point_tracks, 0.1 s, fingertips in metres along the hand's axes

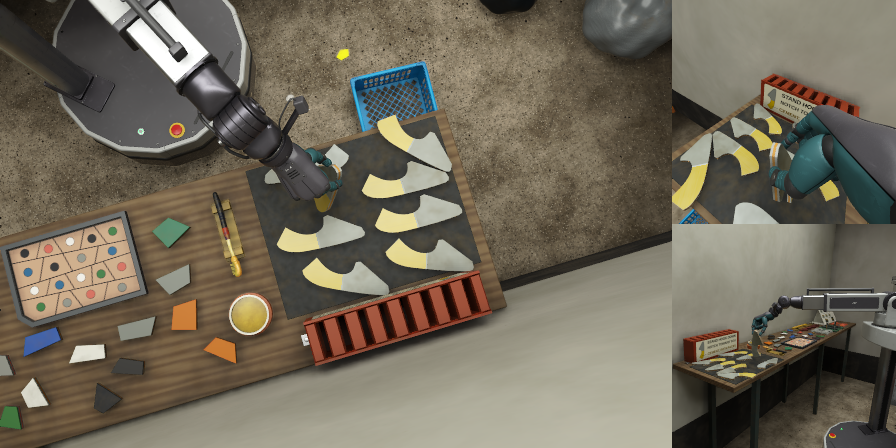R -8 -96 1172, 42 -13 90, 45 89 -8, 9, tips 14 27 122, 16 71 123, 7 32 70, -8 29 64, -17 31 57. Base. Camera 2144, 0 -9 -100
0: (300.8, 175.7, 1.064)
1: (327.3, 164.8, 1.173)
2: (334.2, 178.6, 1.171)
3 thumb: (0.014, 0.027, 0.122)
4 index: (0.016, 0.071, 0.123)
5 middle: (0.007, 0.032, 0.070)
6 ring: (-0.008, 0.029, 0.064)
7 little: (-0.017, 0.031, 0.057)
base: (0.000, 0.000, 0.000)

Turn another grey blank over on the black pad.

0: (291.9, 181.1, 1.073)
1: (327.5, 167.3, 1.172)
2: (332.3, 176.8, 1.171)
3 thumb: (0.016, 0.043, 0.117)
4 index: (0.017, 0.055, 0.120)
6 ring: (-0.008, 0.029, 0.063)
